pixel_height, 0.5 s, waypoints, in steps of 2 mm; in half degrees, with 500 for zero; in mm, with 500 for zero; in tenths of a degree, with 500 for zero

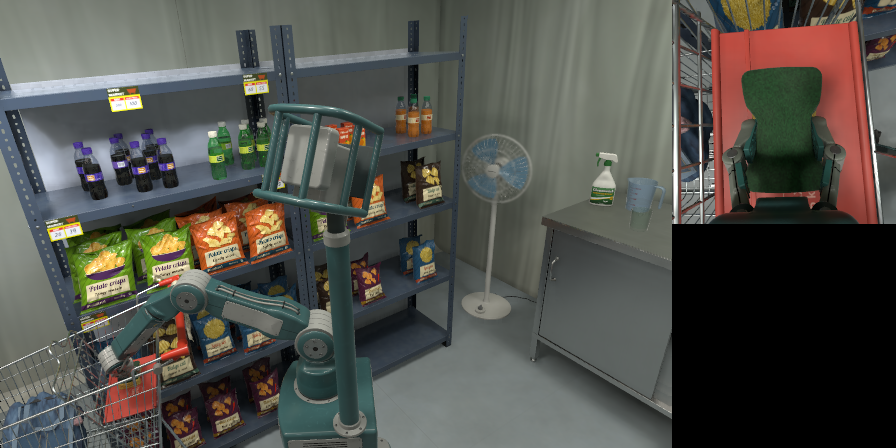R -757 995 1154, -22 79 58, 94 1 35, 42. Base. Camera 1782, -2 39 92, 100 6 0

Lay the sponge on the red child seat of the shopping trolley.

R128373392500500500527 B500500500
